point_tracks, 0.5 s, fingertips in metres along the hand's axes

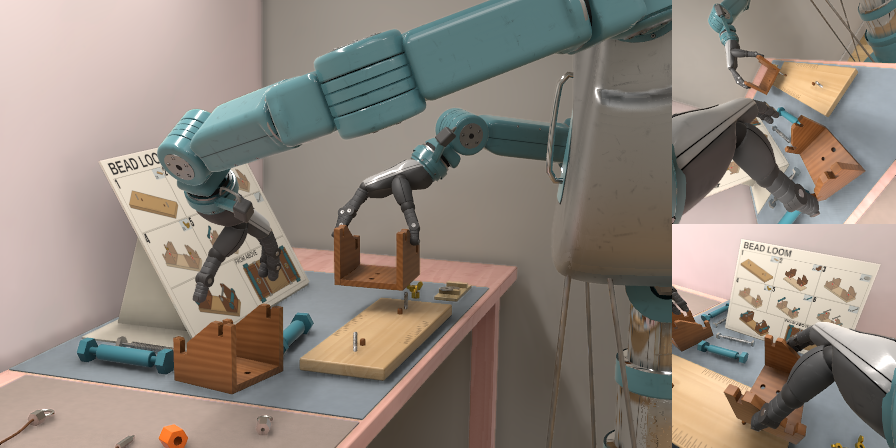R 60 19 1689, -20 92 -33, -93 -7 36, 96, tips 15 -18 120, 22 107 124, 4 103 126. L -129 82 1404, -18 94 29, -55 16 -82, 96, tips 15 25 115, 21 -119 116, 4 -120 117. Base. Camera 471, 0 -98 -19
0: (387.6, 165.5, 1.729)
1: (409.2, 238.3, 1.669)
2: (338.8, 232.6, 1.710)
3 thumb: (0.015, -0.018, 0.120)
4 index: (0.022, 0.107, 0.124)
5 middle: (0.004, 0.103, 0.126)
10: (249.0, 198.4, 1.369)
11: (205.9, 295.7, 1.356)
12: (262.0, 277.4, 1.452)
13 thumb: (0.015, 0.025, 0.115)
14 index: (0.021, -0.119, 0.116)
15 middle: (0.004, -0.120, 0.117)
base: (0.000, 0.000, 0.000)

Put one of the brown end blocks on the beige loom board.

0: (416.7, 170.9, 1.709)
1: (437.3, 243.7, 1.645)
2: (367.3, 237.5, 1.686)
3 thumb: (0.014, 0.001, 0.124)
4 index: (0.021, 0.089, 0.129)
5 middle: (0.005, 0.090, 0.126)
10: (249.1, 198.4, 1.369)
11: (206.1, 295.7, 1.356)
12: (262.0, 277.3, 1.452)
13 thumb: (0.015, 0.026, 0.115)
15 middle: (0.004, -0.120, 0.118)
